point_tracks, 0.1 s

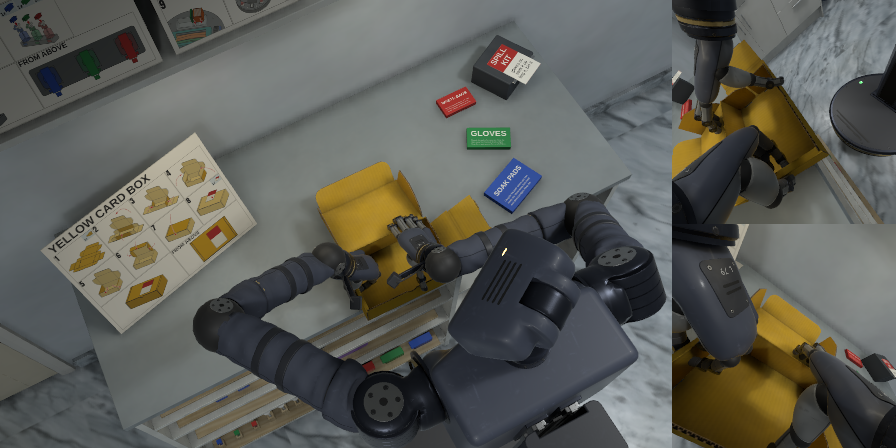R 166 80 1731, 2 40 92, -40 -84 38, 96, tips 15 -37 106, 21 130 107, 4 130 108, -12 131 104, -31 125 83. L 51 152 1724, -16 51 84, -88 31 -36, 0, tips 16 -35 122, 17 -53 121, 7 -44 69, -10 -40 61, -21 -39 55. Base. Camera 2530, -9 -41 -91
0: (410.3, 237.6, 1.621)
1: (417.5, 278.9, 1.709)
2: (395.7, 236.5, 1.752)
3: (0.015, -0.037, 0.106)
4: (0.021, 0.130, 0.107)
5: (0.004, 0.130, 0.108)
6: (-0.012, 0.131, 0.104)
7: (-0.031, 0.125, 0.083)
10: (367.1, 264.7, 1.623)
11: (353.1, 290.1, 1.720)
12: (360.5, 287.1, 1.728)
13: (0.016, -0.035, 0.122)
14: (0.017, -0.053, 0.121)
15: (0.007, -0.044, 0.069)
16: (-0.010, -0.040, 0.061)
17: (-0.021, -0.039, 0.055)
base: (0.000, 0.000, 0.000)

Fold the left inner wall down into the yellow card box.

0: (410.5, 238.2, 1.628)
1: (418.1, 279.9, 1.714)
2: (396.4, 237.8, 1.759)
3: (0.015, -0.031, 0.110)
5: (0.004, 0.119, 0.113)
7: (-0.031, 0.126, 0.084)
10: (367.1, 264.3, 1.623)
11: (353.2, 289.7, 1.721)
12: (360.6, 286.7, 1.728)
13: (0.020, -0.065, 0.108)
14: (0.021, -0.033, 0.110)
15: (0.007, -0.044, 0.066)
16: (-0.010, -0.041, 0.059)
17: (-0.021, -0.040, 0.054)
